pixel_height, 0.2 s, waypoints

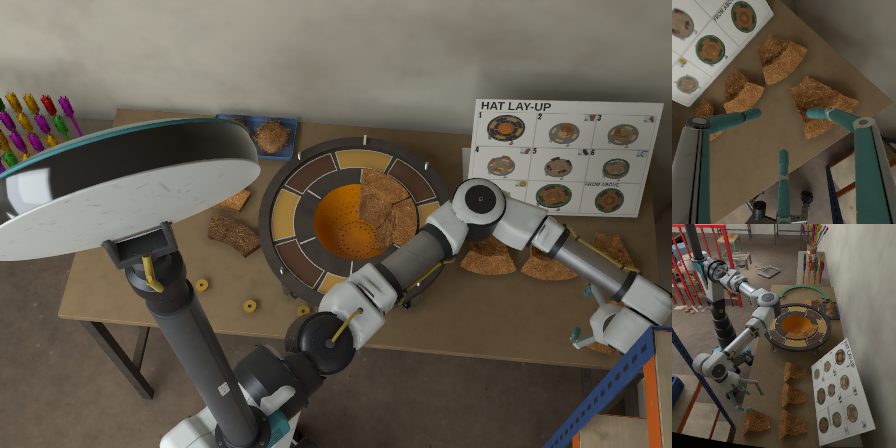R 518 1636 650, 7 87 49, 26 46 -85, 79, tips 0 -46 200, 40 23 199, -40 23 200. Base. Camera 1748, -2 88 47, 100 2 0

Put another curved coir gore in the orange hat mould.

R614335087505526516501t500500500i500500500m500500500 B500500500
